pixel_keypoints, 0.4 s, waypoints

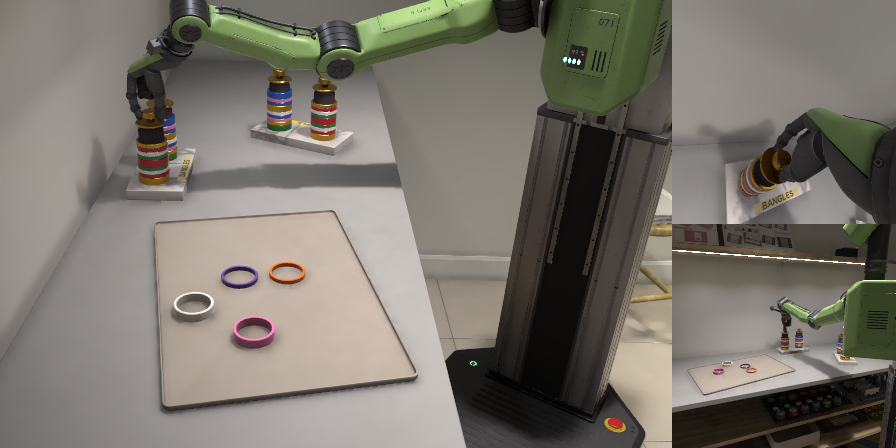R -356 -212 1406, -5 88 47, -80 -31 51, 7, tips 4 31 125, 27 62 125, 7 44 69, -10 42 62. Base. Camera 1450, 5 -88 -47

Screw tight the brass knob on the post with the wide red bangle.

R310241500318336501310332499t516517493i491486494m500500499r500500500
